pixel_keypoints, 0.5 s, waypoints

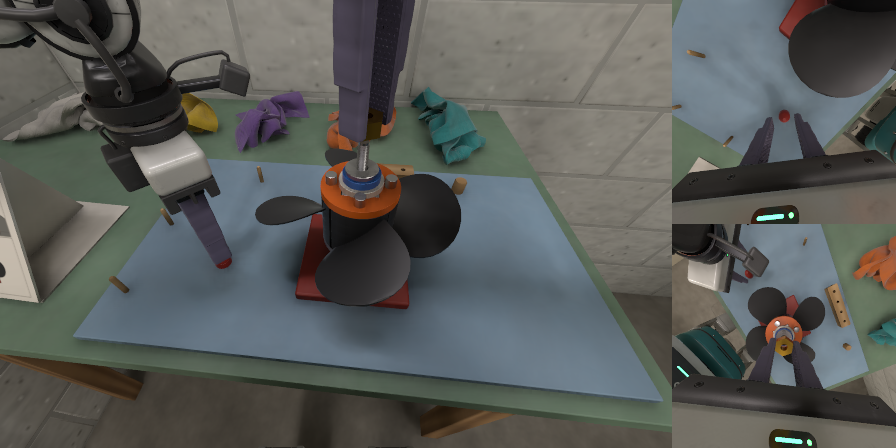R 28 -98 246, 0 67 74, 66 -56 50, 30. L -168 24 373, 0 67 74, 63 58 -52, 39. Base. Head 0 48. Camera 354, 0 -67 -74

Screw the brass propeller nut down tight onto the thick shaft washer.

R548106542523358557537345497 L338417502385545499368505500 B500500500 E500500
